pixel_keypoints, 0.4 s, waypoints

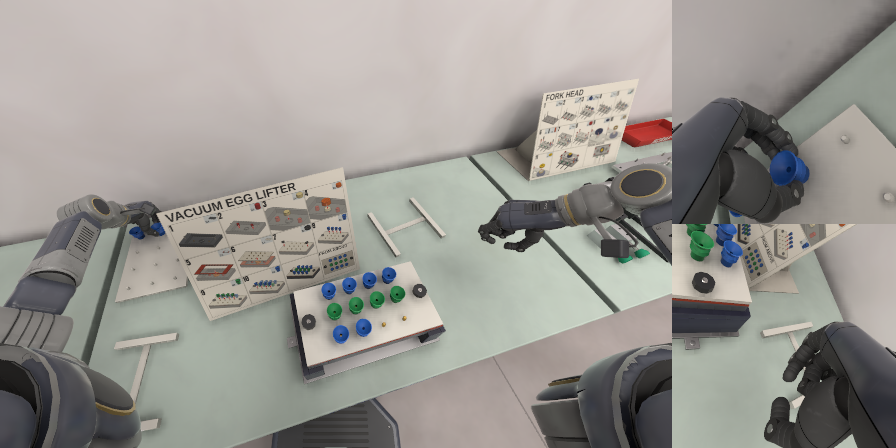R 361 47 571, 0 60 80, -91 -34 25, 7, tips 17 30 107, 18 63 108, 7 43 74, -10 40 66, -21 39 59. L -558 13 794, -1 61 79, 19 78 -60, 21, tips 14 -28 124, 24 -64 126, 6 -64 125, -10 -40 60, -21 -40 55. Base. Head 0 52. Camera 673, 0 -61 -79

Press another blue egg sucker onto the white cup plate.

R691478500667534498651526502t500500500i500500500m500500500r500500500l500500500 L295461481318505489320496478t502483495i498510497m500507497r500499497l500499497 B500500500 E500499
